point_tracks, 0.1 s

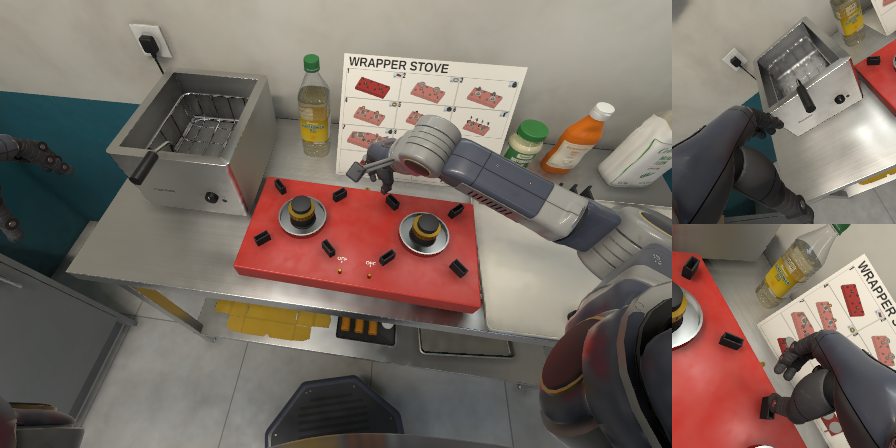R 97 -90 670, 8 51 86, -32 -80 50, 23, tips 15 28 125, 23 67 125, 6 67 125, -10 40 66, -21 40 59. L -424 -37 443, 0 54 84, -8 84 -54, 96, tips 15 12 123, 21 -106 124, 4 -106 125, -13 -107 122, -28 -104 102. Base. Head -7 57. Camera 666, 0 -54 -84
0: (382.7, 140.8, 0.567)
1: (383.8, 189.0, 0.659)
2: (375.8, 174.2, 0.681)
3: (0.015, 0.028, 0.125)
4: (0.023, 0.067, 0.125)
5: (0.006, 0.067, 0.125)
6: (-0.010, 0.040, 0.066)
7: (-0.021, 0.040, 0.059)
10: (-48.5, 131.2, 0.342)
11: (13.0, 232.0, 0.412)
12: (61.4, 167.4, 0.475)
13: (0.015, 0.012, 0.123)
14: (0.021, -0.106, 0.124)
15: (0.004, -0.106, 0.125)
16: (-0.013, -0.107, 0.122)
17: (-0.028, -0.104, 0.102)
base: (0.000, 0.000, 0.000)
head: (-0.121, 0.999)

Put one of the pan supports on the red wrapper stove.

0: (409.4, 142.0, 0.578)
1: (410.2, 185.2, 0.675)
2: (399.5, 173.9, 0.692)
3: (0.015, 0.031, 0.124)
4: (0.024, 0.064, 0.125)
5: (0.006, 0.064, 0.125)
7: (-0.021, 0.040, 0.058)
10: (-48.4, 130.9, 0.342)
11: (13.0, 231.9, 0.412)
12: (61.4, 167.3, 0.474)
